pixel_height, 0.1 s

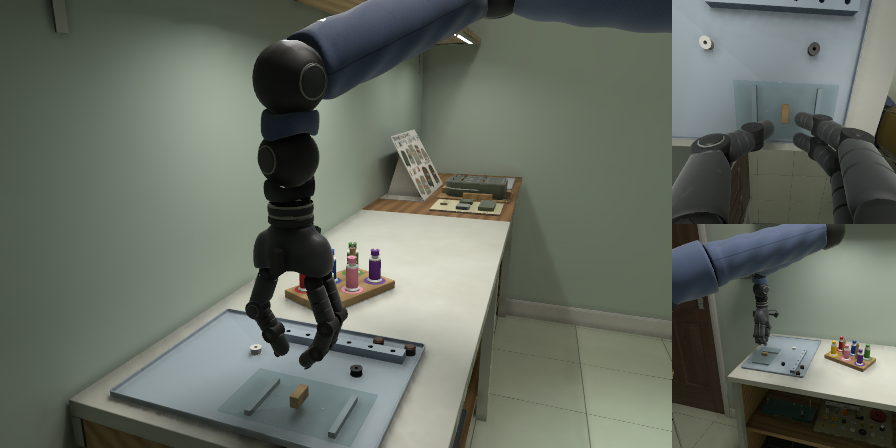R -59 343 629, 1 100 0, 92 0 -39, 25, tips 0 -24 176, 15 23 178, -15 23 178. Base. Camera 450, 0 26 97, 100 1 0

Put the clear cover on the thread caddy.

R295349100499499501501i500500500m500500500 B500500500
